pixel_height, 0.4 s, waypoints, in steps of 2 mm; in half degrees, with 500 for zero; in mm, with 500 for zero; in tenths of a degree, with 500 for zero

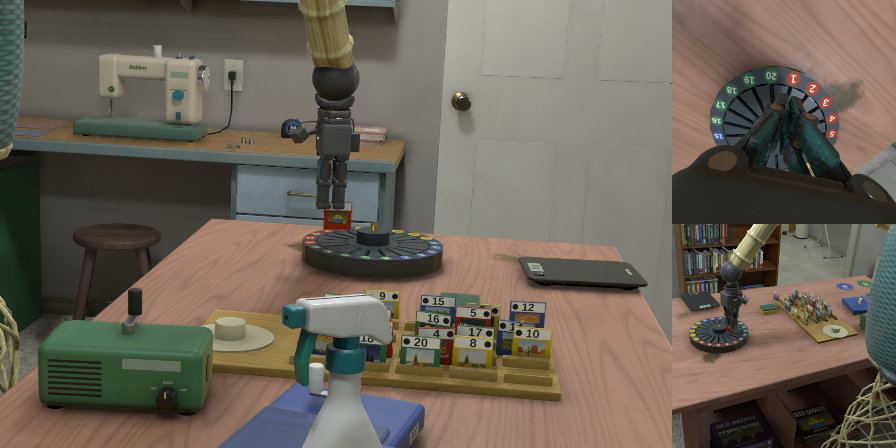R 6 386 1995, 0 100 0, -17 0 99, 2. Base. Camera 1271, 1 21 98, 100 -4 0

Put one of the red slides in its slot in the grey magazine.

R326199442500500500498 B500500500
